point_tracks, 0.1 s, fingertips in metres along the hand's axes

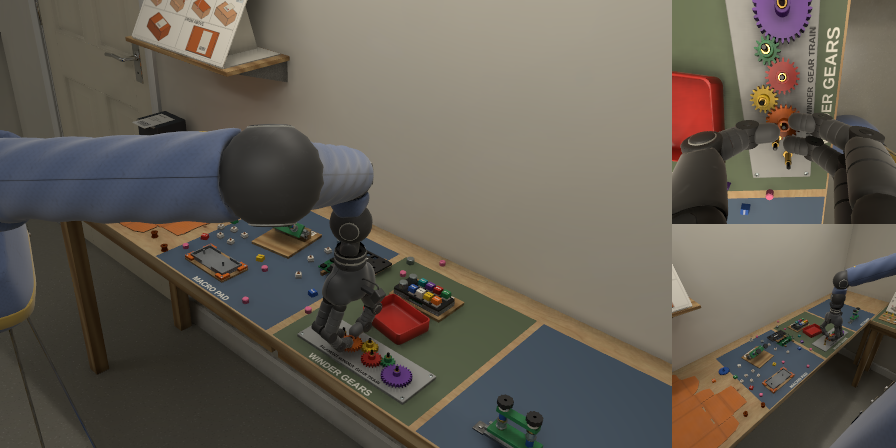R 24 227 1385, -1 87 49, -77 31 -57, 6, tips 0 -16 158, 15 14 160, -15 10 159. Base. Camera 1699, 1 -87 -49
0: (348.5, 287.6, 1.326)
1: (352.3, 335.4, 1.392)
2: (342.3, 340.7, 1.377)
3 thumb: (0.000, -0.016, 0.158)
4 index: (0.015, 0.014, 0.160)
5 middle: (-0.015, 0.010, 0.159)
base: (0.000, 0.000, 0.000)

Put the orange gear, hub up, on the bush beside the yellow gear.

0: (348.2, 290.6, 1.330)
1: (351.7, 338.3, 1.395)
2: (342.4, 343.2, 1.382)
3 thumb: (0.000, -0.015, 0.157)
4 index: (0.015, 0.013, 0.159)
